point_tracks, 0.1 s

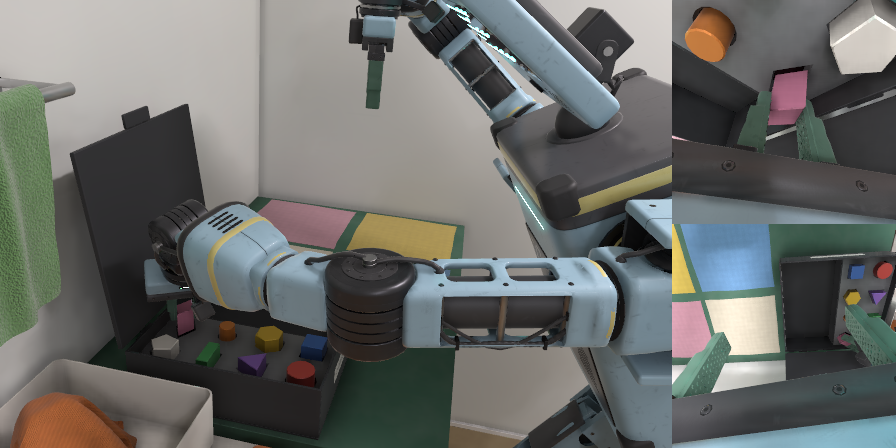R 60 -214 964, -6 91 40, -6 40 -92, 110. L -247 141 965, -18 63 76, -95 7 -29, 25. Base. Camera 629, 6 -91 -40
0: (378.5, 14.7, 0.916)
1: (371.8, 85.0, 1.024)
2: (372.0, 100.4, 0.904)
10: (183.0, 267.6, 0.874)
11: (169.6, 311.0, 0.958)
12: (197.9, 307.8, 0.972)
base: (0.000, 0.000, 0.000)

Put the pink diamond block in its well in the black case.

0: (378.2, 14.7, 0.916)
1: (371.6, 85.1, 1.024)
2: (371.7, 100.4, 0.904)
10: (183.0, 267.2, 0.873)
11: (173.4, 310.4, 0.959)
12: (193.9, 308.0, 0.969)
